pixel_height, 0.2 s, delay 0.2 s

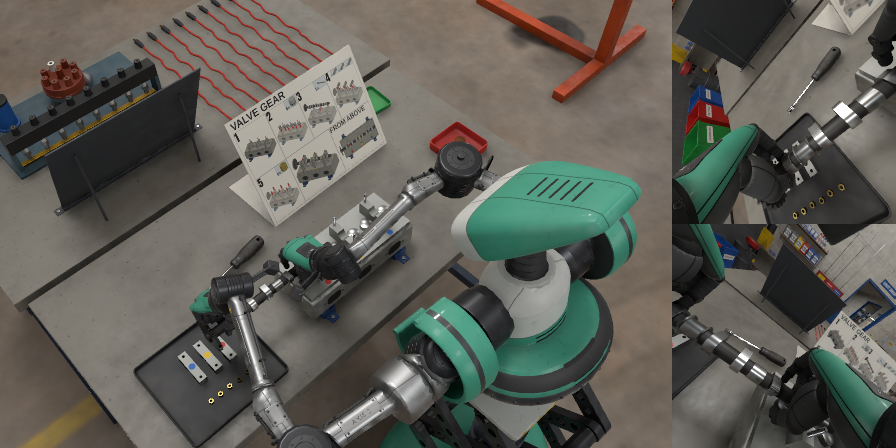R -116 1271 833, -13 98 15, -68 -20 70, 22, tips 15 21 124, 15 72 126, 6 44 74, -10 40 66, -22 39 60. L -259 1273 699, 4 97 -25, 66 -22 -72, 2, tips 15 -34 124, 16 -58 126, 7 -45 63, -10 -43 56, -22 -42 51. Base. Camera 1404, -1 80 61, 100 2 0

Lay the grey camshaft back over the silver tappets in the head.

R294271134500500500493t500505500i500494500m500500500r500500500l500500500 L224325134500500500498t505471487i506530485m500500500r500501500l500500500 B500500500
